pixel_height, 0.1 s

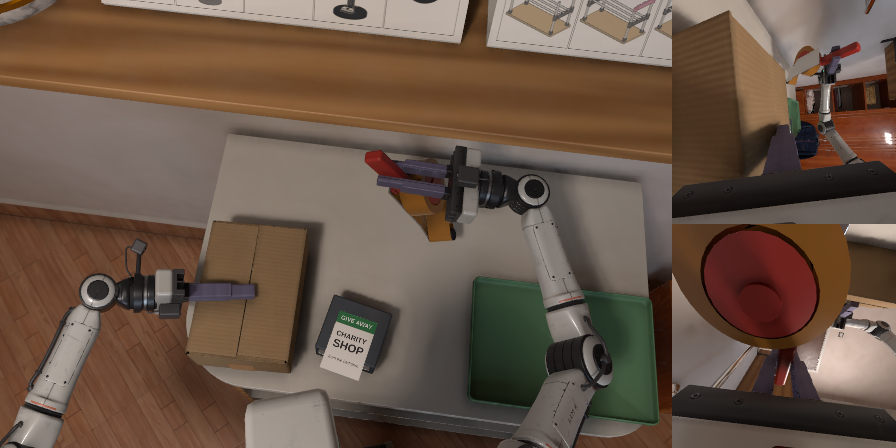R 93 984 505, -99 -6 14, -14 3 -99, 22. L -157 1112 322, 96 28 9, 28 -96 2, 0. Base. Camera 1239, 1 92 38, 100 -1 0

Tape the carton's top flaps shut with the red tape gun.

R352162293507496523478 L247291120499500502500 B500500500
